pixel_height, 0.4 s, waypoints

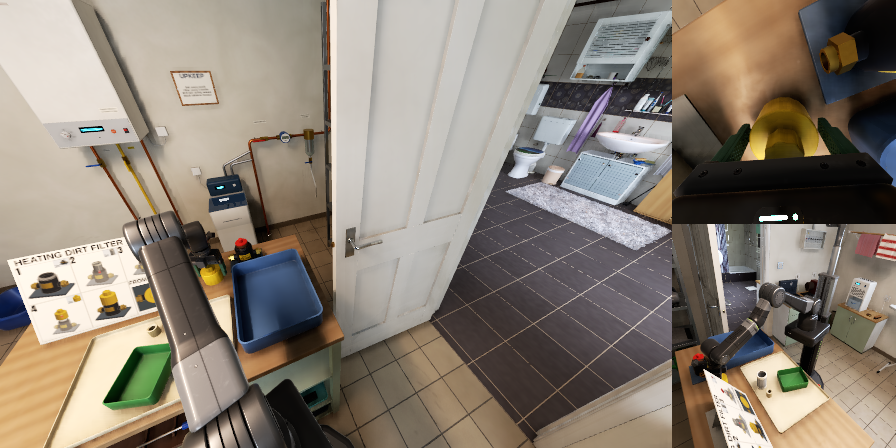R -541 744 676, 0 100 0, 100 0 7, 94. Base. Camera 779, 0 58 82, 100 0 0

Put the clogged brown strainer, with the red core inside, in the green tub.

R206251152500500500506 B500500500
